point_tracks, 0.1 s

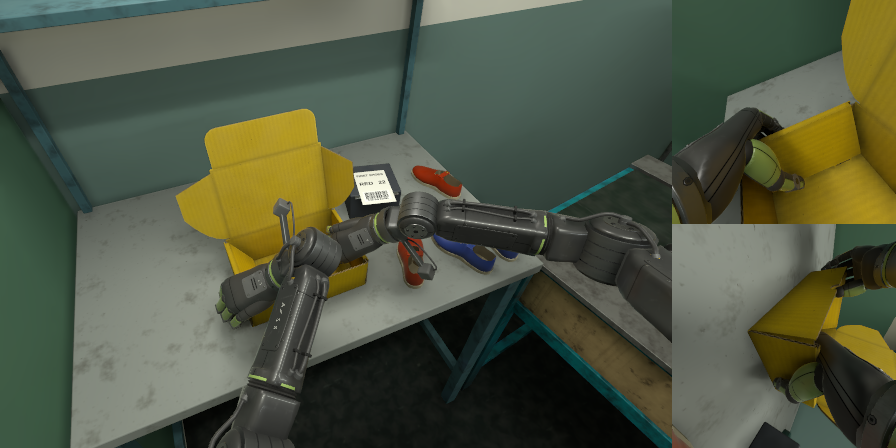R 15 49 843, -20 3 98, -88 43 -19, 3, tips 15 34 124, 21 53 125, 2 51 123, -14 49 121, -28 51 109. L -173 141 741, -21 44 88, 91 -23 33, 51, tips 16 0 124, 21 -66 126, 4 -65 125, -12 -65 122, -28 -70 110. Base. Camera 657, 1 -71 -71
0: (356.5, 247.9, 0.725)
1: (346.9, 243.5, 0.845)
2: (337.4, 248.2, 0.841)
3: (0.015, 0.034, 0.124)
4: (0.021, 0.053, 0.125)
5: (0.002, 0.051, 0.123)
6: (-0.014, 0.049, 0.121)
7: (-0.028, 0.051, 0.109)
10: (243.2, 278.0, 0.636)
11: (261.5, 292.5, 0.753)
12: (224.1, 303.7, 0.729)
13: (0.016, 0.000, 0.124)
14: (0.021, -0.066, 0.126)
15: (0.004, -0.065, 0.125)
16: (-0.012, -0.065, 0.122)
17: (-0.028, -0.070, 0.110)
base: (0.000, 0.000, 0.000)

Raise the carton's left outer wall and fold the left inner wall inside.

0: (356.4, 250.9, 0.729)
1: (346.3, 245.3, 0.849)
2: (338.1, 249.4, 0.845)
3: (0.016, 0.070, 0.105)
4: (0.019, 0.034, 0.116)
5: (0.005, 0.041, 0.117)
6: (-0.011, 0.043, 0.118)
10: (243.3, 278.6, 0.638)
11: (259.9, 293.6, 0.754)
12: (225.5, 303.8, 0.732)
13: (0.015, 0.000, 0.124)
14: (0.021, -0.060, 0.126)
15: (0.004, -0.060, 0.125)
16: (-0.012, -0.059, 0.122)
17: (-0.027, -0.064, 0.110)
